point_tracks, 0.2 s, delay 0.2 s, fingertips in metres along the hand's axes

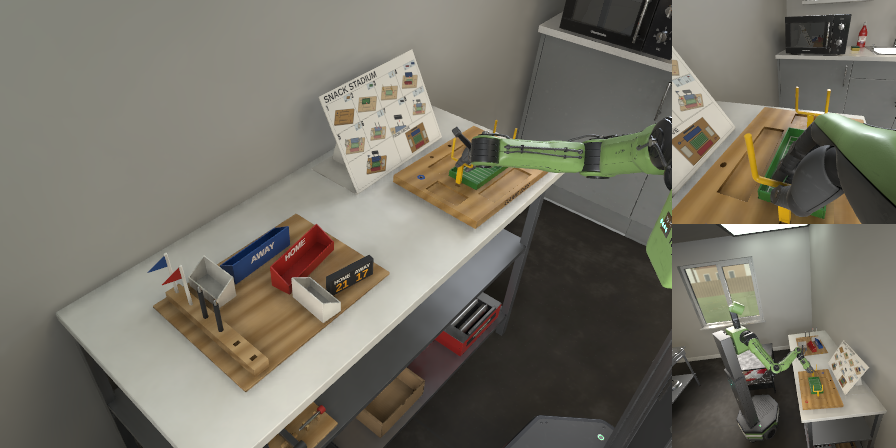R 353 -174 1651, -38 35 86, 70 -50 51, 3, tips 15 37 124, 21 55 126, 4 56 125, -13 50 122. Base. Camera 1917, 0 -76 -65
0: (486.0, 141.3, 1.548)
1: (458.0, 163.0, 1.645)
2: (462.8, 159.4, 1.656)
3 thumb: (0.015, 0.037, 0.124)
4 index: (0.021, 0.055, 0.126)
5 middle: (0.004, 0.056, 0.125)
6 ring: (-0.013, 0.050, 0.122)
base: (0.000, 0.000, 0.000)

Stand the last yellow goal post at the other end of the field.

0: (485.1, 142.0, 1.551)
1: (457.6, 163.8, 1.649)
2: (461.8, 160.6, 1.659)
3 thumb: (0.016, 0.050, 0.120)
4 index: (0.020, 0.046, 0.122)
5 middle: (0.005, 0.051, 0.123)
6 ring: (-0.013, 0.051, 0.122)
